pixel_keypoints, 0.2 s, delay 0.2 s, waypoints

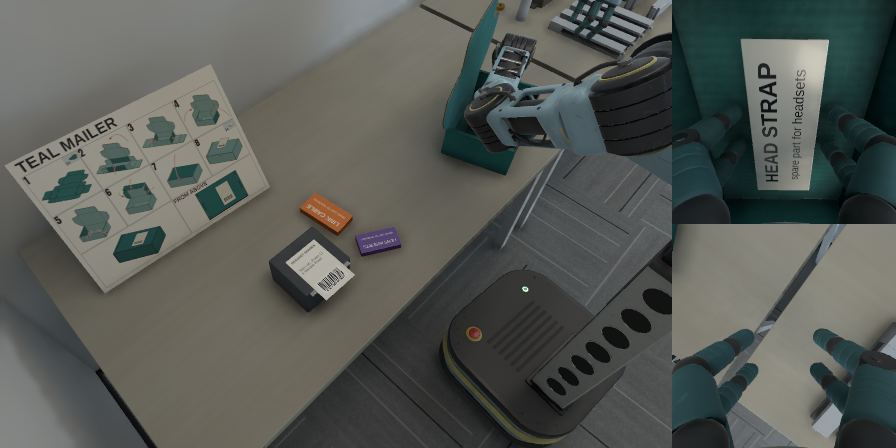R 671 -540 1291, -30 58 76, 14 -76 63, 52, tips 19 -34 131, 19 34 131, -19 34 131, -19 -34 131. L 395 -249 1216, 1 58 81, 89 37 -27, 74, tips 19 45 131, 19 -46 131, -19 -45 131, -19 45 131. Base. Camera 1619, -1 -58 -81

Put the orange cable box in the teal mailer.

R776144499746212502741195498i500500500m500500500r500500500 L669280474672347477638331476i500500500m500500500r500501500 B500500500
